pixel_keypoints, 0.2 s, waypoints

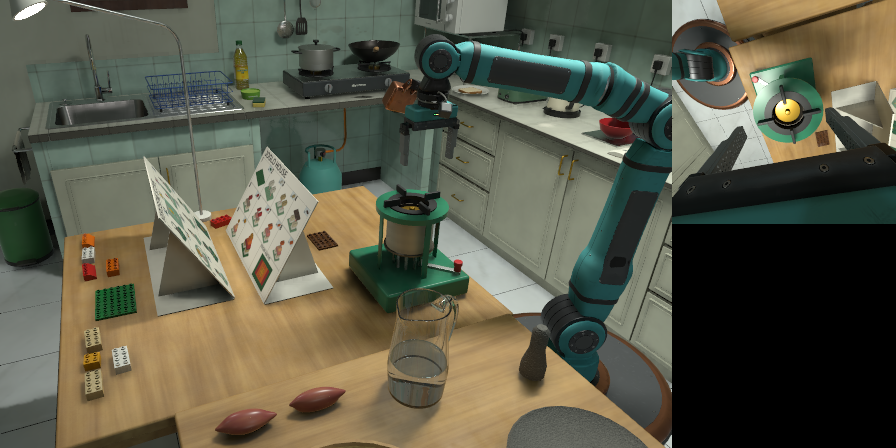R 212 -159 1226, -1 88 47, -93 17 -34, 110. Base. Camera 811, 1 -88 -47

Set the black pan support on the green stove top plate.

done
